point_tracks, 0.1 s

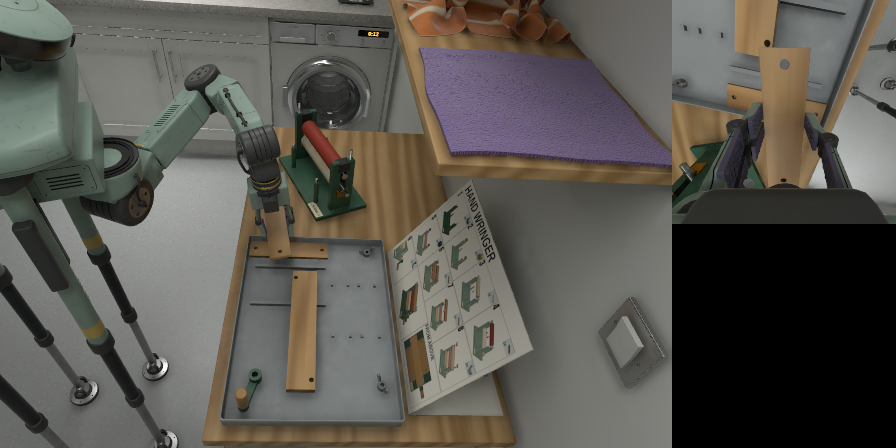R -141 8 1068, 4 66 75, -98 17 -10, 49. Base. Camera 890, 7 -70 -71
0: (267.8, 190.1, 0.978)
1: (289.9, 224.1, 1.071)
2: (261.0, 229.0, 1.064)
base: (0.000, 0.000, 0.000)

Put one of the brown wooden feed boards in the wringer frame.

0: (271.9, 166.9, 1.011)
1: (293.1, 200.6, 1.105)
2: (269.2, 206.4, 1.099)
